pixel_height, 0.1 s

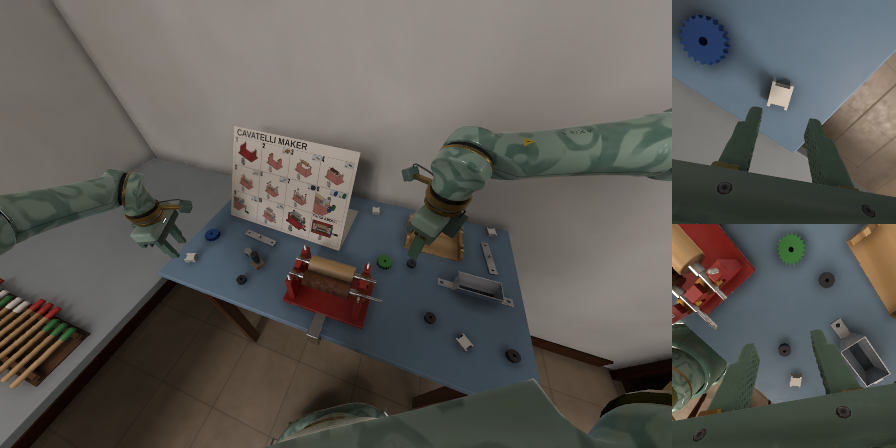R 182 387 286, -2 100 2, 71 0 70, 49. L -448 512 374, 0 100 1, 9 1 -100, 41. Base. Camera 586, 0 74 67, 100 0 0

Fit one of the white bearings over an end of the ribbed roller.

R424244198499501499500 L178247064500501501500 B500500500
